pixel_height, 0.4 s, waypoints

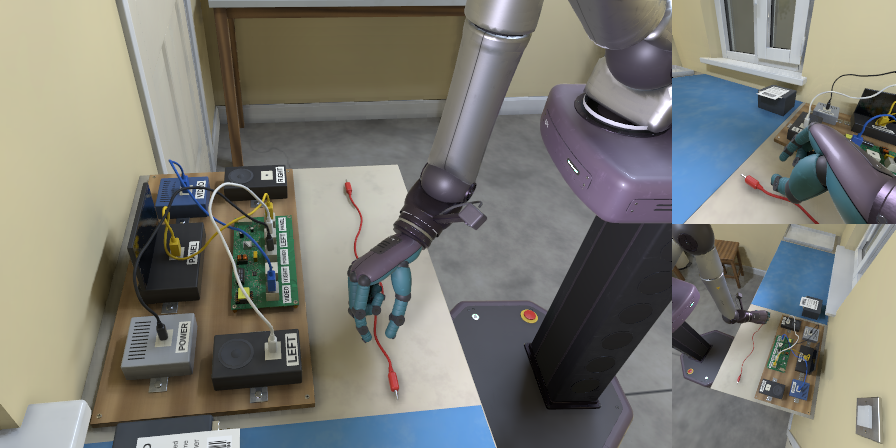R 81 592 428, 2 83 -56, -94 -18 -30, 11, tips 15 29 124, 15 65 126, 6 43 74, -10 40 66, -21 39 60. Base. Camera 656, 2 68 74, 100 -3 0

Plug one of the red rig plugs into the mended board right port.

R391335049480520474499t500500500i500500500m500500500r500500499l500500500 B500500500
